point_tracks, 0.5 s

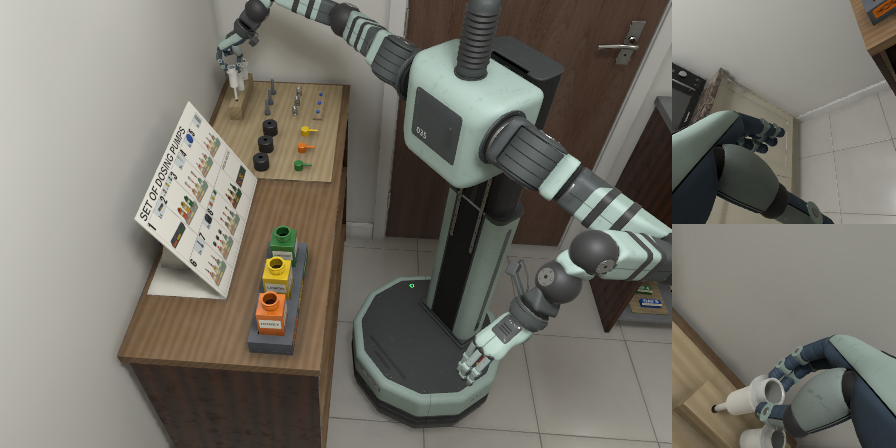R -319 -481 1668, 0 68 73, -100 -4 4, 20, tips 13 22 104, 20 56 105, 5 55 105, -8 35 49. L 264 240 974, -1 69 72, 87 -35 35, 81, tips 13 10 103, 18 -89 104, 3 -89 105, -11 -90 102. Base. Camera 1067, 0 -69 -73
0: (224.5, 28.5, 1.580)
1: (237.1, 65.6, 1.667)
2: (224.0, 65.3, 1.668)
3: (0.013, 0.022, 0.104)
4: (0.020, 0.056, 0.105)
5: (0.005, 0.055, 0.105)
6: (-0.008, 0.035, 0.049)
10: (497.9, 319.9, 0.887)
11: (504.3, 345.5, 0.991)
12: (460.6, 370.3, 0.957)
13: (0.013, 0.010, 0.103)
14: (0.018, -0.089, 0.104)
15: (0.003, -0.089, 0.105)
16: (-0.011, -0.090, 0.102)
base: (0.000, 0.000, 0.000)

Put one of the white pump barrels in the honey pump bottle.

0: (224.9, 28.8, 1.578)
1: (235.0, 65.9, 1.666)
2: (226.7, 65.7, 1.667)
3: (0.014, 0.027, 0.103)
4: (0.020, 0.053, 0.104)
5: (0.005, 0.054, 0.104)
6: (-0.008, 0.035, 0.050)
10: (497.8, 319.9, 0.887)
11: (504.2, 345.4, 0.992)
12: (460.6, 370.3, 0.957)
